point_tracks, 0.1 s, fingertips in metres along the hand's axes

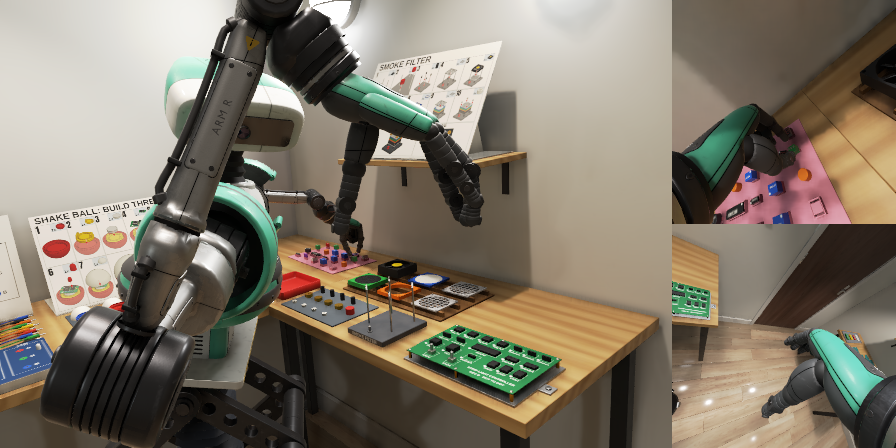R 63 -7 481, 9 97 21, 99 -10 4, 96, tips 15 -12 123, 21 106 124, 4 106 125, -13 107 122, -28 104 102. L 58 85 1627, 15 95 26, -83 27 -50, 9, tips 15 -30 124, 15 -63 126, 6 -43 74, -10 -40 66, -21 -39 60. Base. Camera 486, -9 -97 -21
0: (392.9, 85.5, 0.457)
1: (340.4, 221.3, 0.479)
2: (460.9, 209.5, 0.484)
3 thumb: (0.015, -0.012, 0.123)
4 index: (0.021, 0.106, 0.124)
5 middle: (0.004, 0.106, 0.125)
6 ring: (-0.013, 0.107, 0.122)
7 little: (-0.028, 0.104, 0.102)
10: (347.5, 213.6, 1.596)
11: (349.4, 250.6, 1.620)
12: (356.5, 248.1, 1.634)
13 thumb: (0.015, -0.030, 0.124)
14 index: (0.015, -0.063, 0.126)
15 middle: (0.006, -0.043, 0.074)
16 ring: (-0.010, -0.040, 0.066)
17 little: (-0.021, -0.039, 0.060)
base: (0.000, 0.000, 0.000)

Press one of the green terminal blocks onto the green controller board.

0: (393.0, 85.5, 0.456)
1: (340.4, 221.4, 0.479)
2: (461.0, 209.6, 0.483)
10: (347.3, 214.2, 1.597)
11: (349.2, 251.2, 1.620)
12: (356.4, 248.6, 1.635)
13 thumb: (0.015, -0.029, 0.124)
14 index: (0.015, -0.064, 0.126)
15 middle: (0.006, -0.043, 0.075)
16 ring: (-0.010, -0.040, 0.067)
